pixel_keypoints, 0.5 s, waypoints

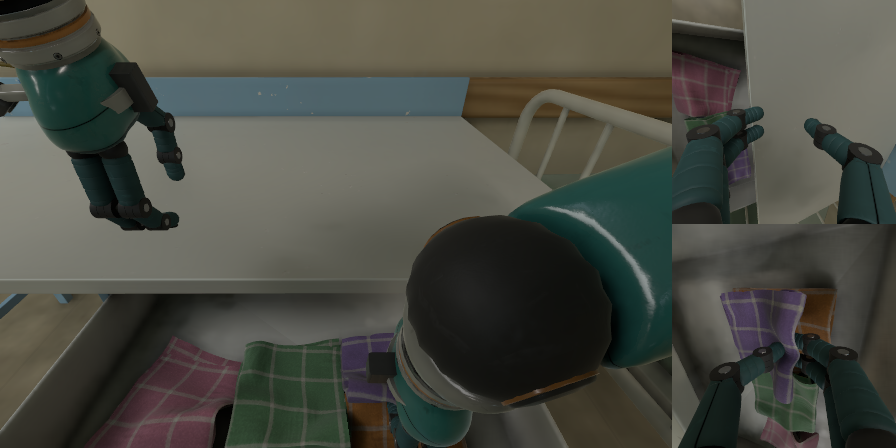R 71 175 313, 2 61 79, 0 79 -61, 0, tips 0 -8 143, 12 9 145, -12 8 145. L -179 -34 318, 1 54 84, 0 -84 54, 45, tips 0 31 145, 12 -30 147, -12 -30 147. Base. Head 0 34. Camera 1058, 0 -83 -56

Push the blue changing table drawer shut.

R593684525566723516573802443t500484502i500513501m500514501 L250291499338414503318491495t500500500i500499500m500500500 B500500500
